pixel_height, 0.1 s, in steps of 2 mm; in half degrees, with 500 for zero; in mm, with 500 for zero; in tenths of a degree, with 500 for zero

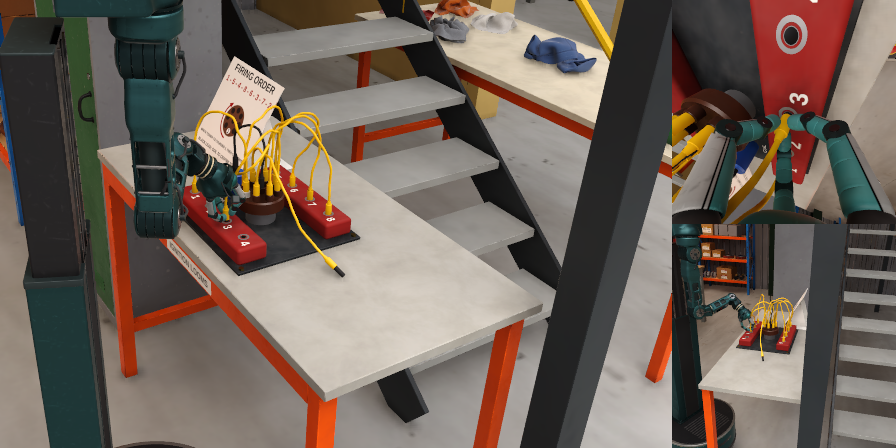R -218 1010 1794, 15 93 33, -98 18 -8, 10, tips 0 -14 151, 12 7 151, -11 7 151. Base. Camera 1952, 3 50 87, 100 -6 0

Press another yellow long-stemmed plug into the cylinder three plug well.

R225215465499500500507t500524485i471482476m528482477 B500500500
